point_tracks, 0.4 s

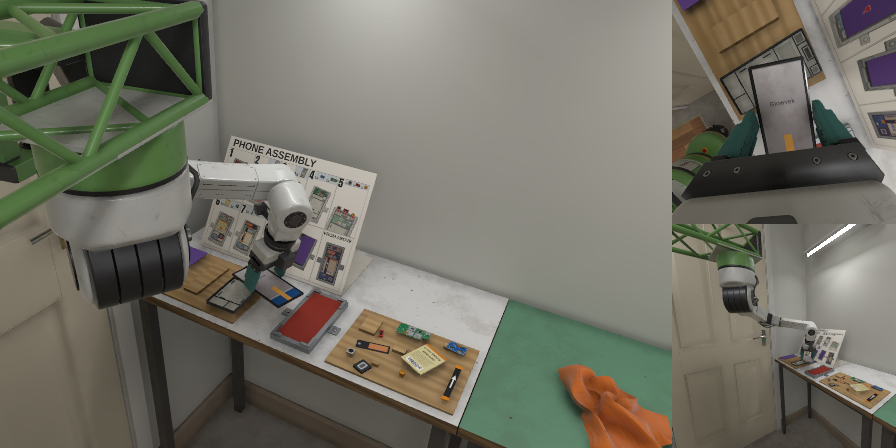R -158 118 1220, -31 68 67, 69 -32 64, 75. Base. Camera 1597, 6 -87 -50
0: (277.0, 240.7, 1.140)
1: (247.1, 284.3, 1.189)
2: (280.4, 267.9, 1.251)
base: (0.000, 0.000, 0.000)

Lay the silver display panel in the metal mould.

0: (289.9, 250.6, 1.111)
1: (264.5, 284.8, 1.192)
2: (307.0, 281.5, 1.212)
